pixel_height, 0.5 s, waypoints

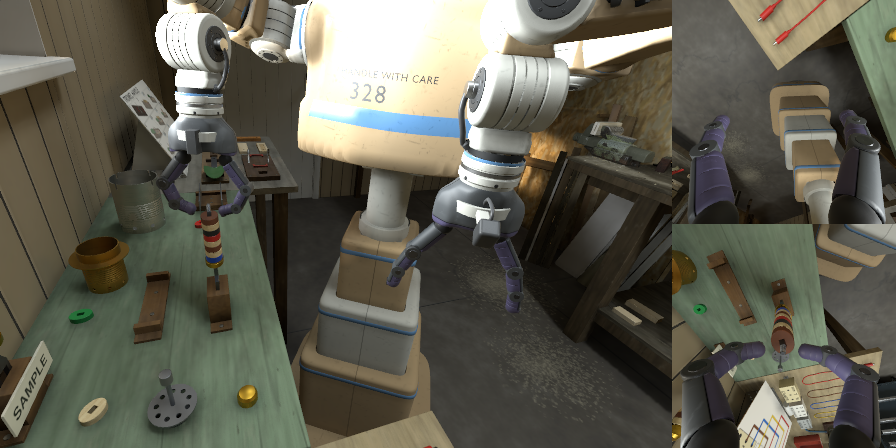R -177 248 455, 0 100 -10, 100 0 -2, 34, tips 0 -28 130, 0 23 130. L 169 264 330, 0 100 0, -97 0 25, 126, tips 0 75 146, 0 -74 147. Base. Camera 454, 4 48 88, 100 -8 0

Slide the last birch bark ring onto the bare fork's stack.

R166239195492510501509t500498499i500507500 L451288190 B500500501
